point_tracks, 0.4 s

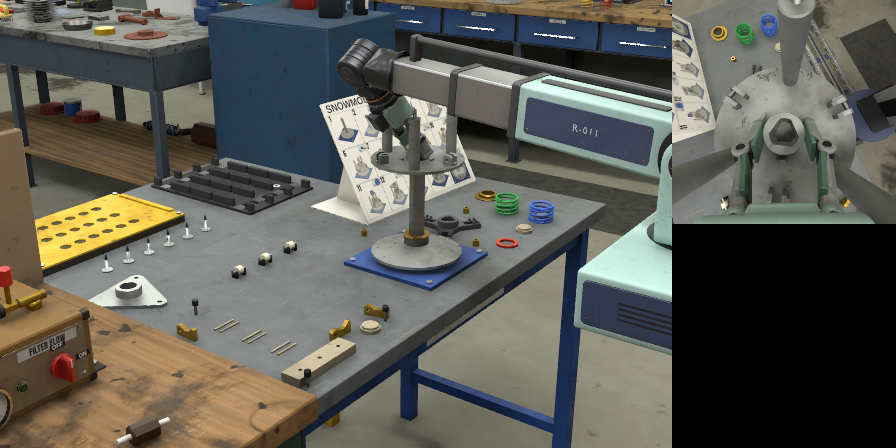R 165 -154 1890, 52 66 55, 48 30 -82, 47. Base. Camera 795, -2 -93 -36
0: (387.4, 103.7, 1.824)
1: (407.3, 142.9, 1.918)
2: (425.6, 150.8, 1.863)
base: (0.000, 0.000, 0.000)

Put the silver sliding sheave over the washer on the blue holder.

0: (387.4, 141.8, 1.851)
1: (408.4, 179.2, 1.940)
2: (423.9, 186.7, 1.893)
